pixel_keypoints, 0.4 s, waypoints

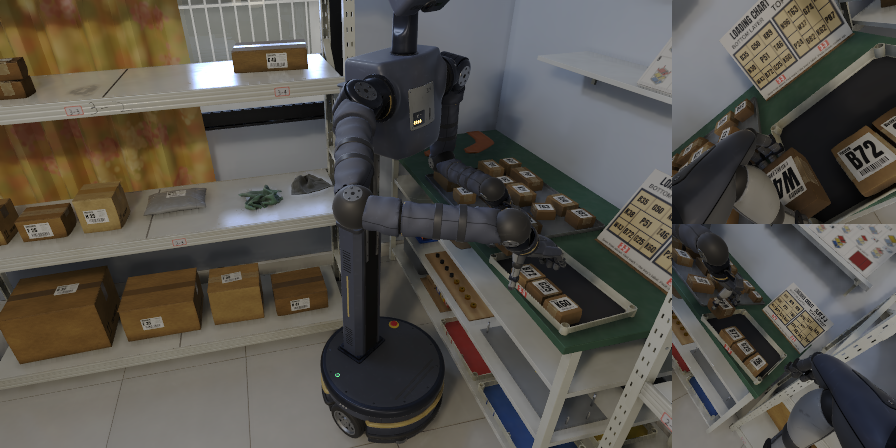R 443 112 1023, 15 80 58, 82 -43 38, 96, tips 15 -12 123, 21 106 124, 4 106 125, -13 107 122, -28 104 102. L 588 49 1470, 4 85 53, -96 18 -22, 69, tips 15 1 125, 21 -83 126, 4 -83 125, -13 -82 121, -28 -85 109. Base. Camera 940, -4 -85 -52

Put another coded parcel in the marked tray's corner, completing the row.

R696509500t500500500i500500500r500500500l500500500 L685484484669535485688529483t499488501i500506500m500504499r500503500l500500500 B500500500
